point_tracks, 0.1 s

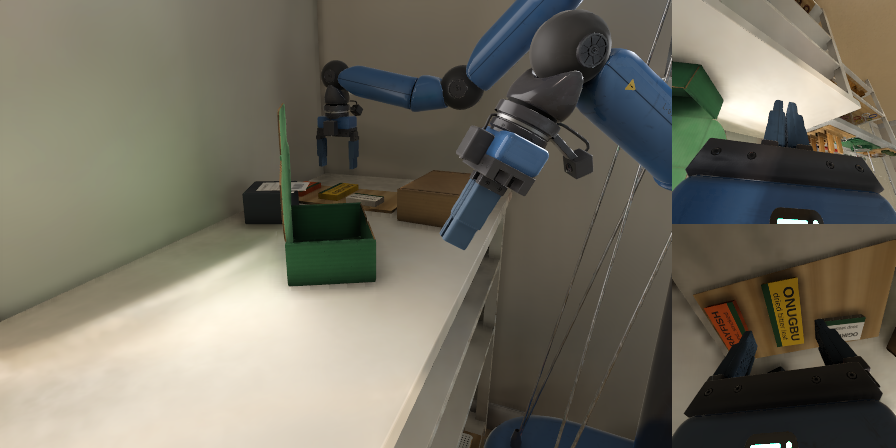R 5 -165 1254, 2 95 32, 88 13 -46, 82. L 139 11 537, -45 85 26, -1 28 -96, 6. Base. Camera 342, -3 -95 -32
0: (335.9, 116.2, 1.216)
1: (320.5, 160.3, 1.277)
2: (353.9, 163.1, 1.230)
10: (513.1, 138.8, 0.506)
11: (458.6, 236.1, 0.524)
12: (453.3, 229.2, 0.549)
base: (0.000, 0.000, 0.000)

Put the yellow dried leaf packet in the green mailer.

0: (336.3, 120.6, 1.219)
1: (321.0, 164.5, 1.281)
2: (354.2, 167.3, 1.234)
10: (513.1, 139.2, 0.506)
11: (458.9, 236.8, 0.523)
12: (453.1, 229.4, 0.550)
